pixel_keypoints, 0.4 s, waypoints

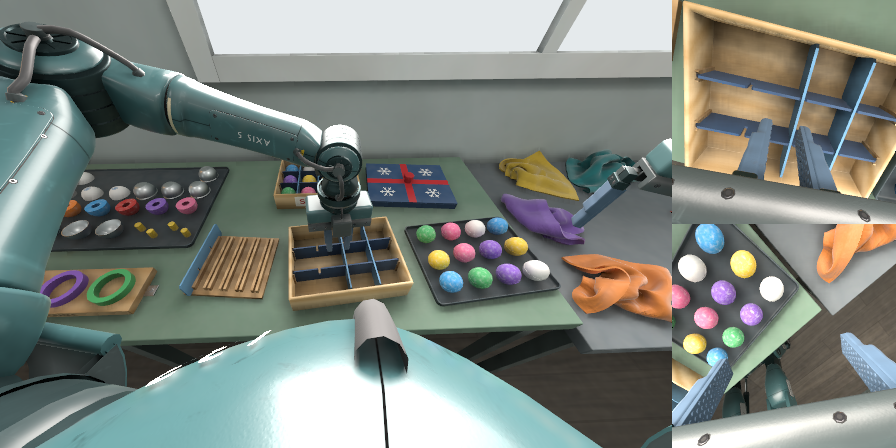R 428 12 322, 0 68 74, 88 35 -32, 110. L 4 41 469, 0 67 75, 99 -10 9, 25. Base. Head 8 48. Camera 460, 0 -67 -74

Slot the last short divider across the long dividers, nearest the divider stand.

R884400499739488499854537499 L410460495440525493414525499 B500500500
